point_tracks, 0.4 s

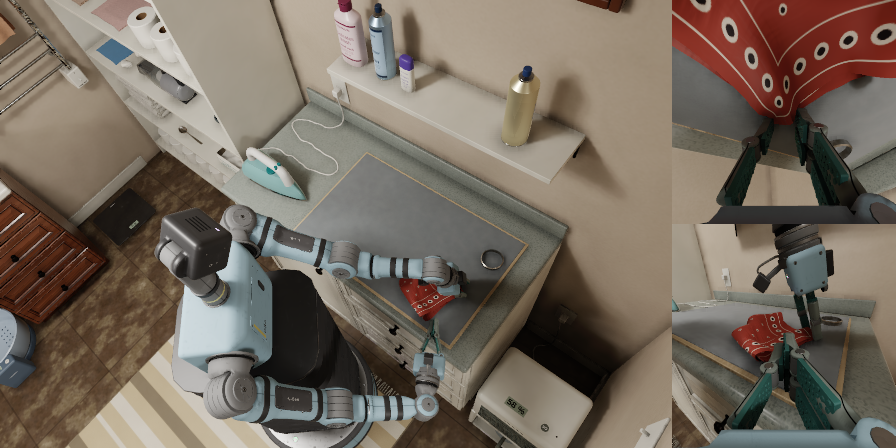R 281 293 1419, 21 -81 54, 96 8 -25, 0. L 375 192 1478, 51 31 80, 3 -94 35, 29. Camera 2319, -18 -49 -85
0: (428.3, 365.4, 1.354)
1: (429.2, 324.5, 1.422)
2: (436.3, 325.4, 1.417)
10: (447.1, 278.1, 1.382)
11: (459.8, 279.2, 1.487)
12: (460.8, 295.2, 1.470)

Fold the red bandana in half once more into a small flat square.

0: (428.5, 365.4, 1.354)
1: (429.5, 324.5, 1.422)
2: (436.5, 325.4, 1.417)
10: (447.0, 278.2, 1.382)
11: (459.9, 279.2, 1.487)
12: (460.9, 295.4, 1.469)
